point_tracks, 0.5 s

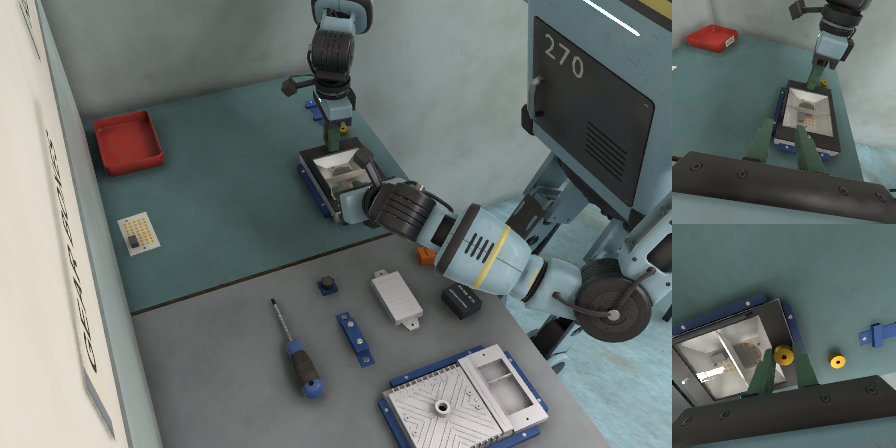R -10 -174 1296, -3 69 72, -30 -69 66, 24. L 21 -61 1112, -40 -21 89, 90 -28 34, 30. Base. Camera 873, 2 -69 -72
0: (331.2, 90.7, 1.210)
1: (333.2, 145.9, 1.282)
2: (326.8, 133.1, 1.311)
10: (377.9, 201.1, 1.005)
11: (359.2, 185.5, 1.121)
12: (334.3, 192.8, 1.104)
base: (0.000, 0.000, 0.000)

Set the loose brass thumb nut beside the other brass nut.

0: (331.0, 90.2, 1.209)
1: (334.3, 140.6, 1.292)
2: (325.8, 137.4, 1.299)
10: (350.5, 173.1, 1.058)
11: (338.9, 164.7, 1.177)
12: (314.5, 171.5, 1.162)
